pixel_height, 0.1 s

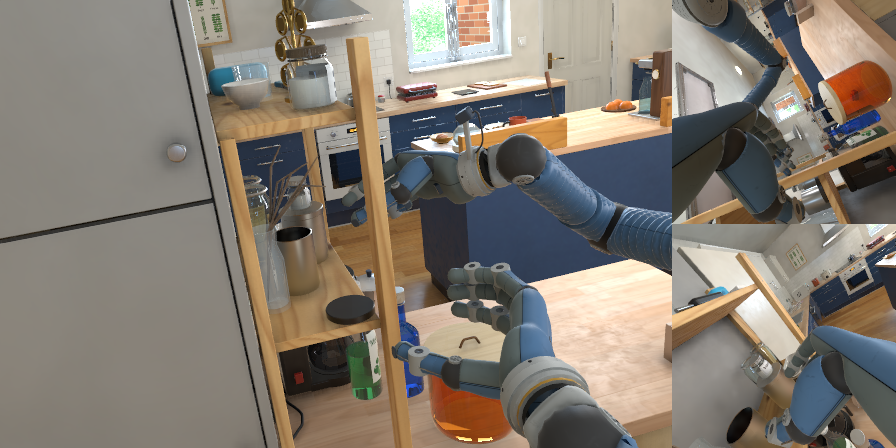R -5 354 1070, -92 38 -13, -14 0 99, 60, tips 26 16 198, 26 133 200, 11 70 119, -18 65 107. L 89 438 733, -69 6 72, -71 9 -70, 105, tips 27 -9 198, 37 -140 199, 7 -140 199, -22 -141 194. Camera 480, -4 34 94, 99 13 0

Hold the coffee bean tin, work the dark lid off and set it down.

R359201130500501500499t500500500i500501500m500500500r500500500 L442328043499501500499t500500500i500500500m500500500r500500500
